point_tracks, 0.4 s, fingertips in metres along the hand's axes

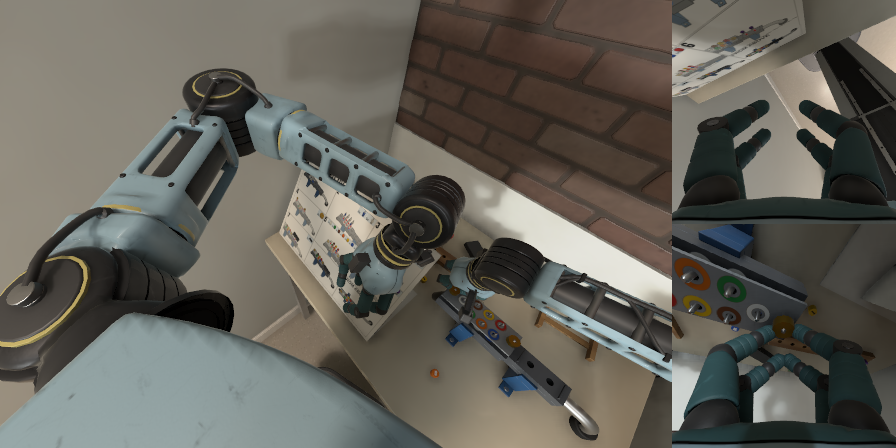R 287 134 556, 15 32 94, -89 -36 27, 14, tips 18 -15 130, 19 15 130, -19 5 129, -19 -5 129. L 33 123 426, -33 63 70, 24 78 -58, 30, tips 18 23 131, 19 -23 131, -19 -23 131, -19 23 131. Base. Camera 1496, 0 -60 -80
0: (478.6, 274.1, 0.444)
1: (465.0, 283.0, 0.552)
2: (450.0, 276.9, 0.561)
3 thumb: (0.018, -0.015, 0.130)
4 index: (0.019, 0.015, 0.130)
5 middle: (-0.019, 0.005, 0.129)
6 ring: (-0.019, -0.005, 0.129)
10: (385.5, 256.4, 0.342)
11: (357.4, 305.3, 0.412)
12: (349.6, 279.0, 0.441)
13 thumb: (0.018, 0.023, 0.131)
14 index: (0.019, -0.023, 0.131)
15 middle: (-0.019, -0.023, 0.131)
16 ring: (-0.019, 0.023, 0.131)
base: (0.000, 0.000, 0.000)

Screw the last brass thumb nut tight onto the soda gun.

0: (478.5, 274.8, 0.442)
1: (467.9, 285.1, 0.548)
2: (446.8, 276.5, 0.561)
3 thumb: (0.018, -0.023, 0.131)
4 index: (0.019, 0.024, 0.131)
5 middle: (-0.019, 0.016, 0.130)
6 ring: (-0.019, -0.016, 0.130)
10: (385.4, 256.8, 0.341)
11: (357.2, 305.6, 0.411)
12: (349.5, 279.3, 0.440)
13 thumb: (0.018, 0.023, 0.132)
15 middle: (-0.019, -0.022, 0.130)
